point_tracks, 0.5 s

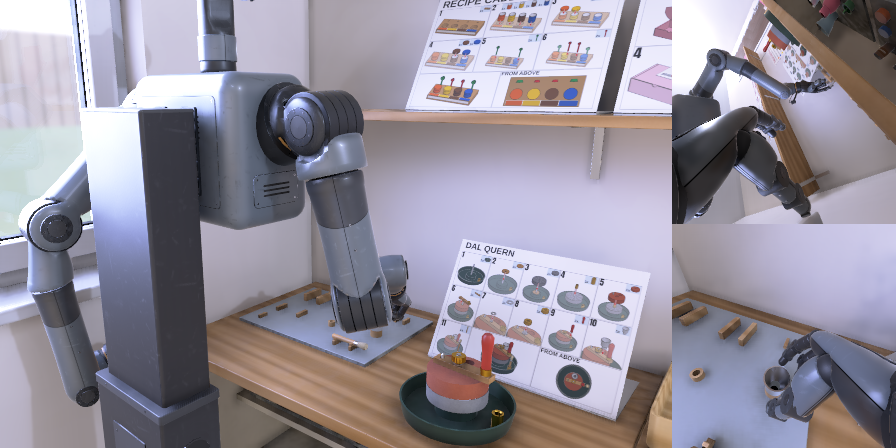R 113 245 1398, -35 83 44, 65 -12 75, 35, tips 17 11 123, 27 81 125, 6 44 75, -13 40 67. L -373 220 1261, 33 -51 79, -89 12 45, 96, tips 17 13 122, 29 -106 123, 6 -107 125, -18 -107 121. Base. Camera 614, 0 -97 -23
0: (397.8, 282.0, 1.345)
1: (372.7, 321.3, 1.377)
2: (385.3, 315.9, 1.418)
3: (0.017, 0.011, 0.123)
4: (0.027, 0.081, 0.125)
5: (0.006, 0.044, 0.075)
6: (-0.013, 0.040, 0.067)
10: (142.3, 354.9, 1.166)
11: (155.3, 319.3, 1.287)
12: (193.1, 317.1, 1.235)
13: (0.017, 0.013, 0.122)
14: (0.029, -0.106, 0.123)
15: (0.006, -0.107, 0.125)
16: (-0.018, -0.107, 0.121)
base: (0.000, 0.000, 0.000)

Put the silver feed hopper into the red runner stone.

0: (396.6, 283.1, 1.348)
1: (372.2, 322.0, 1.382)
2: (383.6, 317.1, 1.419)
3: (0.017, 0.016, 0.123)
4: (0.026, 0.076, 0.125)
10: (142.3, 354.9, 1.165)
11: (155.3, 319.4, 1.286)
12: (193.1, 317.2, 1.235)
14: (0.029, -0.106, 0.124)
